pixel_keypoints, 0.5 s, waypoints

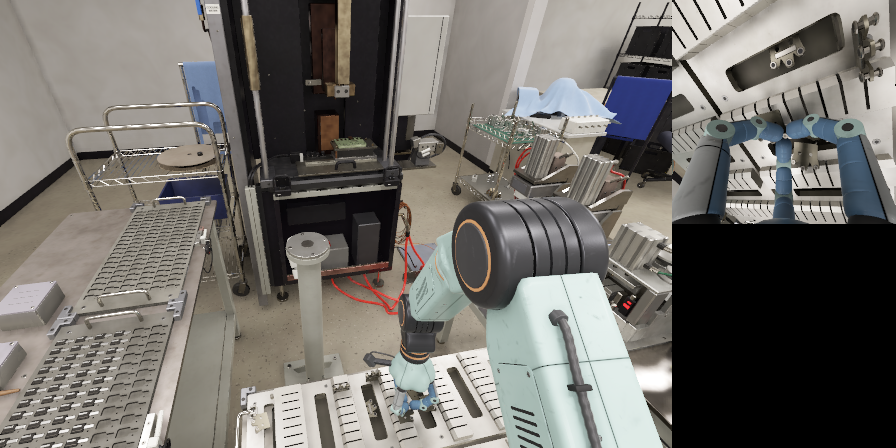R 157 406 718, -2 93 37, 65 -26 71, 7, tips 0 -10 131, 11 5 132, -11 6 132. Base. Camera 1550, 0 -84 -54

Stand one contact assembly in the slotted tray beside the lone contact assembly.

R575708499565778494573761504t500494501i504502500m496503500
